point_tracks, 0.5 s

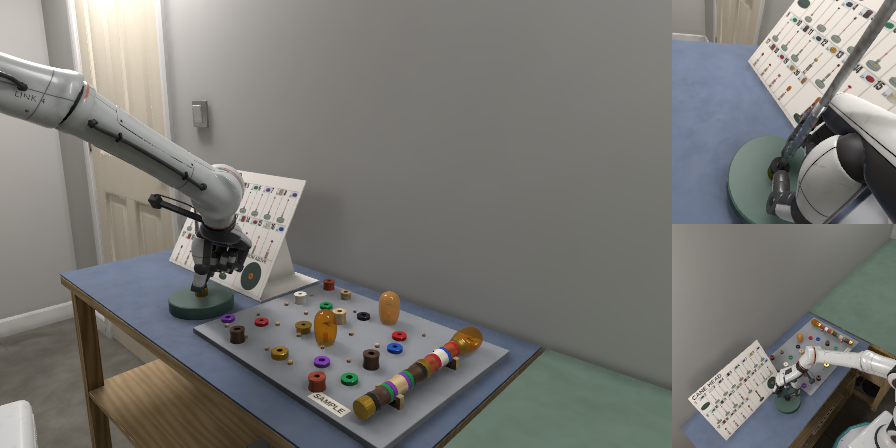R -295 139 1037, -27 93 27, 4 -26 96, 9, tips 24 45 155, 25 86 157, 9 64 89, -14 60 80, -31 59 72. Base. Camera 429, 0 -97 -24
0: (212.5, 235.8, 1.005)
1: (199.6, 288.3, 1.023)
2: (203.7, 283.2, 1.051)
3: (0.024, 0.045, 0.155)
4: (0.025, 0.086, 0.157)
5: (0.009, 0.064, 0.089)
6: (-0.014, 0.060, 0.080)
7: (-0.031, 0.059, 0.072)
base: (0.000, 0.000, 0.000)

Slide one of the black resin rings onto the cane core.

0: (211.8, 236.4, 1.005)
1: (198.2, 289.9, 1.017)
2: (203.9, 282.8, 1.056)
3: (0.024, 0.035, 0.155)
4: (0.024, 0.098, 0.156)
5: (0.009, 0.063, 0.095)
6: (-0.014, 0.060, 0.084)
7: (-0.031, 0.059, 0.075)
